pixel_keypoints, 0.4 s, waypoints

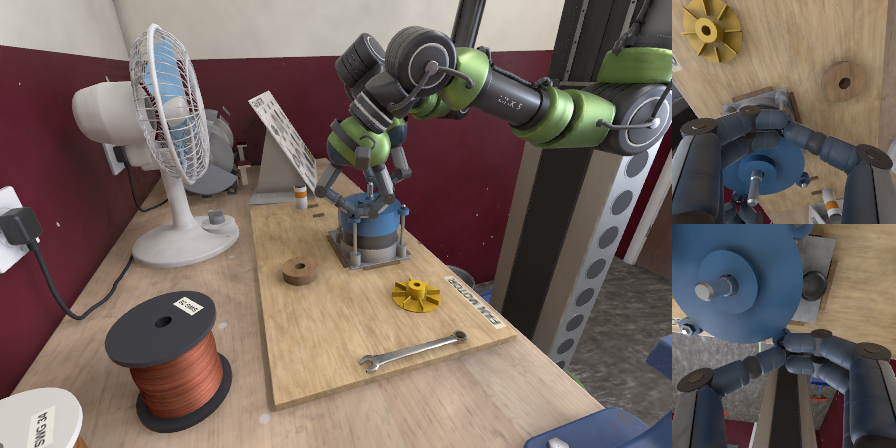R 95 -67 610, 6 91 40, -48 -33 82, 0, tips 0 -7 126, 12 8 128, -12 8 128. L 31 -11 505, -2 90 44, -100 -6 7, 0, tips 0 9 127, 12 -6 127, -12 -10 129. Base. Camera 322, -3 -90 -44

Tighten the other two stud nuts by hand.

R548351501550449500545445501t500522482i500480488m500480487 L522375498512487505524490497t500478481i500516491m500523486 B500500500
